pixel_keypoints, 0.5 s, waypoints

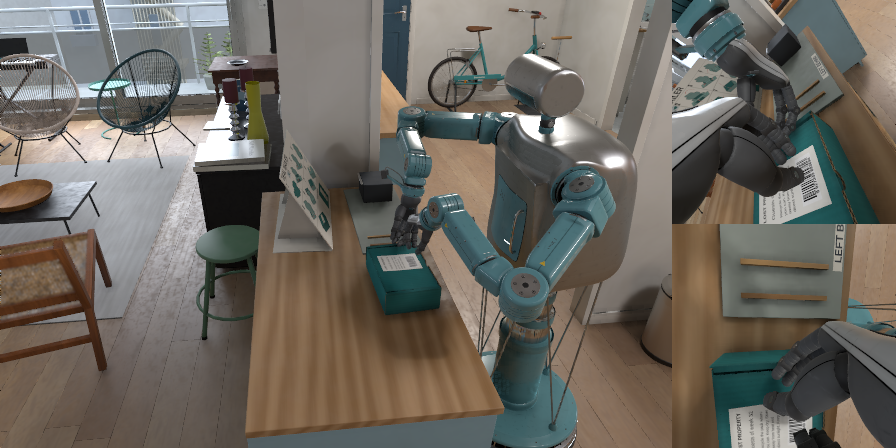R 175 42 1469, -44 86 -24, 38 42 82, 19, tips 15 31 125, 21 63 125, 4 66 127. L 224 65 1401, -9 83 54, 37 54 -76, 15, tips 15 -32 124, 21 -62 125, 4 -62 125. Base. Camera 1737, -2 -86 -50

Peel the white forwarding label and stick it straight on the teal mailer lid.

R565427534545467522553485546t500478500i500521500m500523498 L596486405594558395579532424t500523500i500478500m500478500 B500500500
